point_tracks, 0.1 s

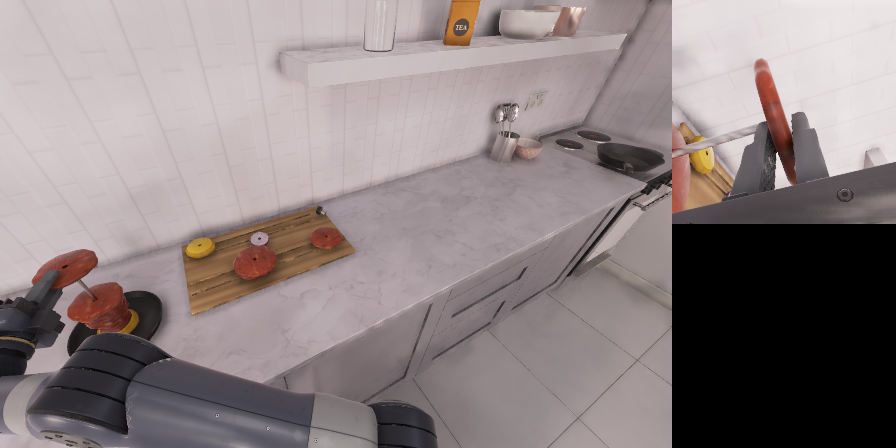R -582 116 577, -12 -71 69, 0 -70 -72, 16. Base. Camera 701, 0 -77 -63
0: (14.9, 336.4, 0.494)
1: (60.2, 283.6, 0.590)
2: (47.7, 274.0, 0.564)
base: (0.000, 0.000, 0.000)

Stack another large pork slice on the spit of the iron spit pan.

0: (16.6, 337.5, 0.497)
1: (61.2, 284.6, 0.593)
2: (48.9, 275.3, 0.567)
